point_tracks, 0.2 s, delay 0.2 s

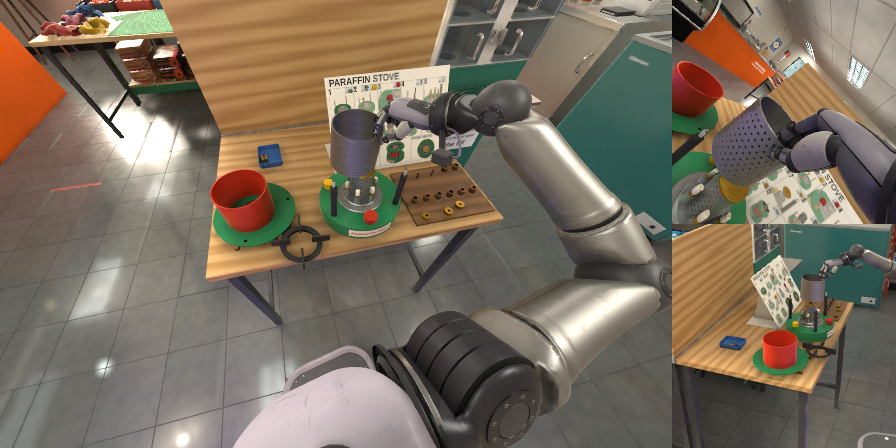R 93 -175 462, -34 27 90, -68 -73 -4, 0, tips 12 37 103, 20 44 105, 6 46 105, -9 36 47. Base. Head -22 55. Camera 561, 0 -57 -82
0: (420.0, 91.4, 0.354)
1: (383.4, 141.6, 0.462)
2: (376.9, 134.3, 0.461)
3: (0.012, 0.037, 0.103)
4: (0.020, 0.044, 0.105)
5: (0.006, 0.046, 0.105)
6: (-0.009, 0.036, 0.047)
base: (0.000, 0.000, 0.000)
head: (-0.386, 0.961)

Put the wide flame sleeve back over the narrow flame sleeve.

0: (416.4, 125.0, 0.416)
1: (386.2, 162.0, 0.526)
2: (380.7, 155.2, 0.526)
3: (0.022, 0.080, 0.067)
4: (0.013, 0.019, 0.088)
5: (0.003, 0.021, 0.087)
head: (-0.384, 0.961)
